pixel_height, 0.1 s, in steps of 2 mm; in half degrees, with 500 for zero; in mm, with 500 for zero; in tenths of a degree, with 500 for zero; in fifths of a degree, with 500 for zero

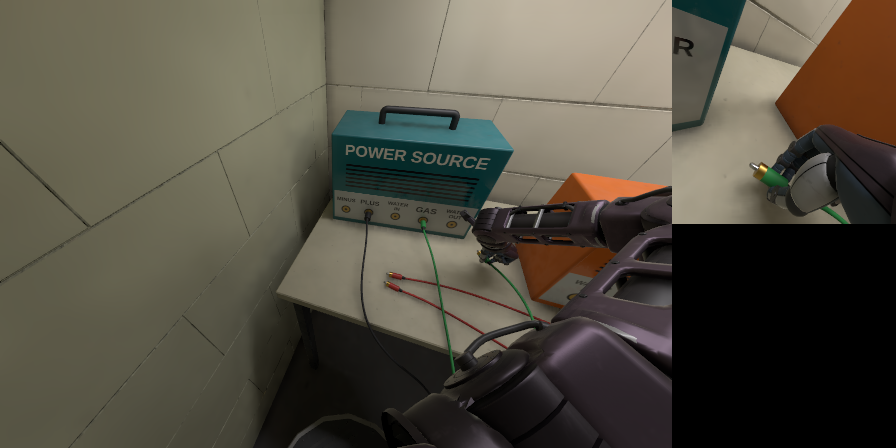R 429 511 400, -1 100 8, 98 0 19, 10, tips 12 28 104, 20 51 106, 5 52 105, -8 34 51, -18 33 46. Base. Head -28 43. Camera 1360, 0 68 73, 100 0 0

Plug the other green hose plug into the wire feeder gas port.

R503262444502504502490t502521491i498488496m500491496r500500499l500500499 B500500500
